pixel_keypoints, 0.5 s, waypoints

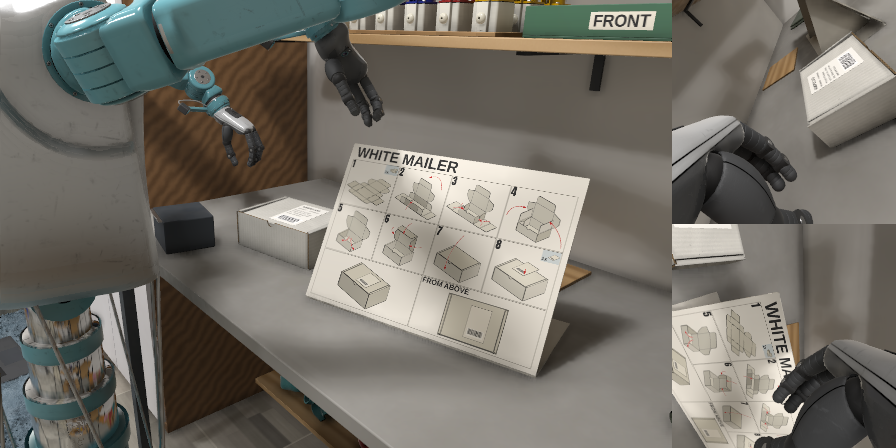R 42 -179 888, 30 90 -30, 53 10 84, 36, tips 15 22 124, 21 72 125, 4 73 125. L -237 -161 1411, 7 94 33, -94 -5 33, 30, tips 15 -24 124, 22 -69 126, 5 -70 126. Base. Camera 1269, 2 -94 -33

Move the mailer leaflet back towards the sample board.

R493238484504323483523338488t499499500i500500500m500500500 L401334500397405501416405499t500500500i500499500m499499500
